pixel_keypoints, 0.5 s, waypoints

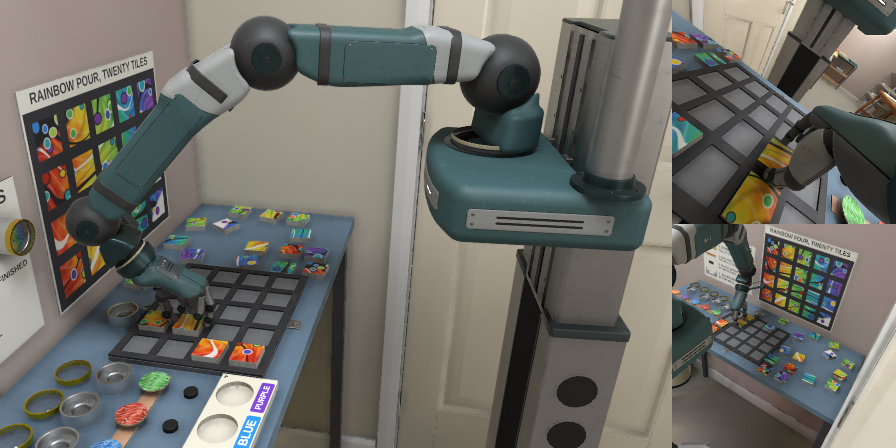R -247 163 998, 0 82 58, 99 7 -9, 26, tips 15 19 124, 15 74 125, 7 45 62. Base. Camera 593, 2 -91 -41

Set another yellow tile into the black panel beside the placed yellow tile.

R344559500340639500369642500t500496500i500503500m500500500 B500500500
